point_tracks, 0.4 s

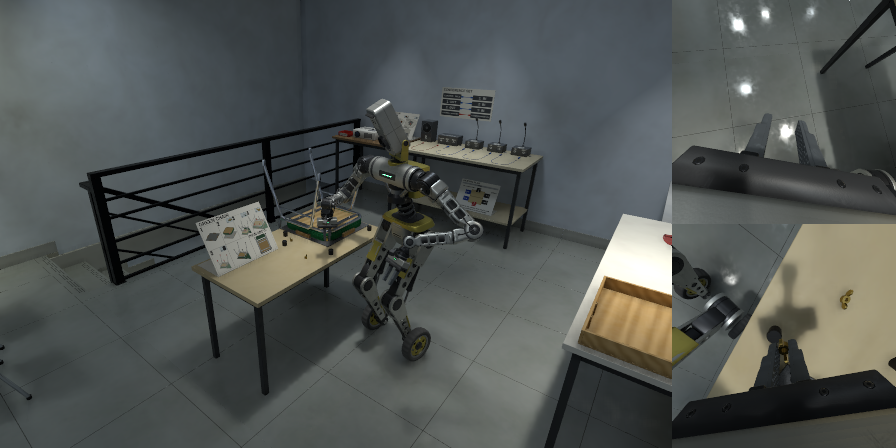R -50 81 2300, 0 92 39, -99 5 -11, 14. L 243 264 1900, -46 88 10, -49 -35 80, 34. Base. Camera 1720, 0 -92 -40
0: (326.1, 217.7, 2.252)
1: (329.1, 237.1, 2.301)
2: (323.2, 237.4, 2.298)
10: (399.1, 257.0, 1.887)
11: (383.5, 276.7, 1.921)
12: (390.2, 282.0, 1.878)
base: (0.000, 0.000, 0.000)

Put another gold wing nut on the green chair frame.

0: (326.0, 217.8, 2.251)
1: (327.9, 237.2, 2.300)
2: (324.4, 237.4, 2.298)
10: (399.4, 257.1, 1.886)
11: (383.8, 276.8, 1.920)
12: (390.5, 282.1, 1.877)
base: (0.000, 0.000, -0.058)
